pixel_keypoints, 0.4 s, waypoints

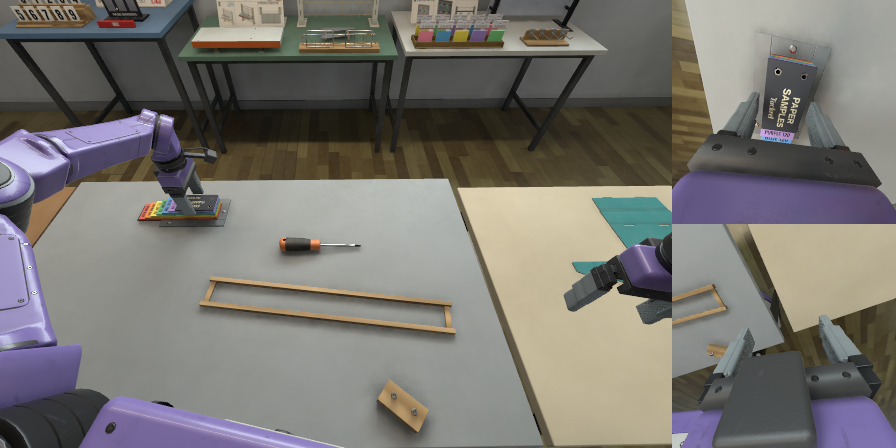R 416 124 448, 0 62 79, 98 15 -12, 94. L -378 -63 783, 0 62 78, 1 78 -62, 66. Base. Camera 1448, 0 -62 -79

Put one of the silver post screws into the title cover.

R844561500 L337409495351483492362443499 B500500500
